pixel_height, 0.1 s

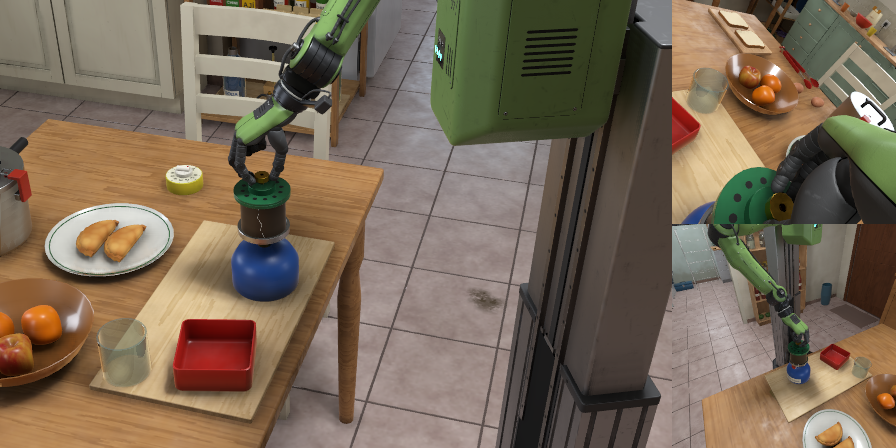R -118 838 1380, 3 100 2, -98 4 -18, 24, tips 17 27 124, 24 65 124, 6 66 125, -10 41 57. Base. Camera 1086, 1 56 83, 100 -1 0

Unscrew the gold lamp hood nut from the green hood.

R261173248497547505505t500498500i500502500m500504501r500500500 B500500500
